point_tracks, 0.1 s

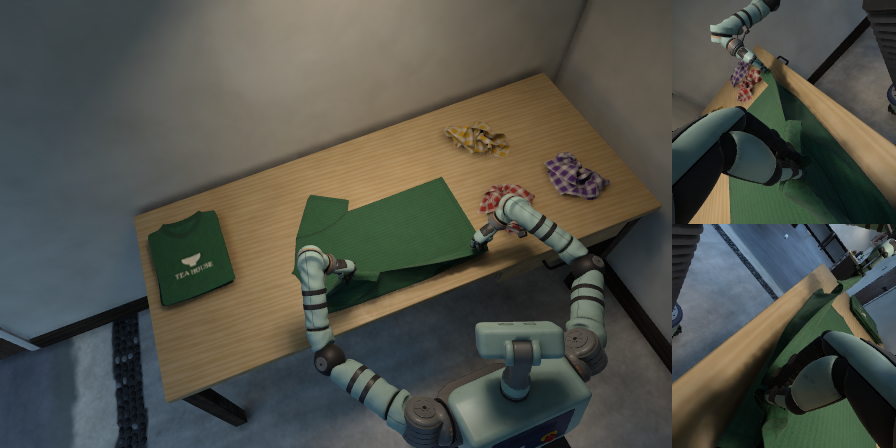R 497 80 1655, 10 51 86, -93 35 -10, 0, tips 12 29 105, 18 41 105, 7 42 106. L 38 173 1538, 10 51 86, -93 35 -10, 0, tips 12 -30 106, 18 -43 106, 2 -43 106. Base. Camera 2394, -9 -50 -86
0: (484.4, 228.8, 1.552)
1: (480.9, 244.9, 1.656)
2: (475.8, 247.0, 1.654)
3: (0.012, 0.029, 0.105)
4: (0.018, 0.041, 0.105)
5: (0.007, 0.042, 0.106)
10: (343.7, 260.2, 1.435)
11: (343.9, 277.8, 1.537)
12: (349.7, 275.5, 1.539)
13: (0.012, -0.030, 0.106)
14: (0.018, -0.043, 0.106)
15: (0.002, -0.043, 0.106)
base: (0.000, 0.000, 0.000)

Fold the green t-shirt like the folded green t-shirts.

0: (481.7, 226.2, 1.565)
1: (478.5, 242.2, 1.669)
2: (473.2, 244.3, 1.667)
3: (0.017, 0.062, 0.088)
4: (0.016, 0.021, 0.094)
5: (0.004, 0.031, 0.099)
10: (340.6, 254.5, 1.469)
11: (340.8, 271.9, 1.571)
12: (346.4, 269.8, 1.573)
13: (0.017, -0.066, 0.087)
14: (0.015, -0.021, 0.094)
15: (0.005, -0.031, 0.099)
